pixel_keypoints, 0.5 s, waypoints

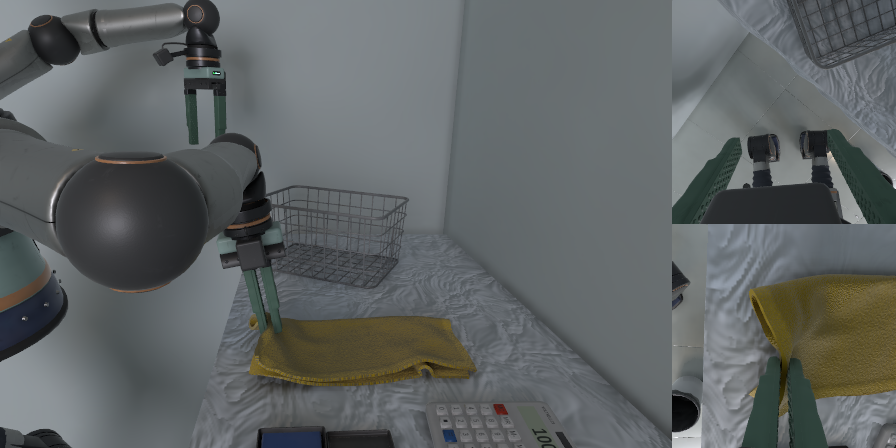R -90 138 634, 16 94 29, 98 -19 9, 6. L -259 -167 924, -3 96 26, 76 19 -62, 80. Camera 361, 3 -96 -26

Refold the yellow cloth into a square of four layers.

R394352454420488459436479456 L368281500
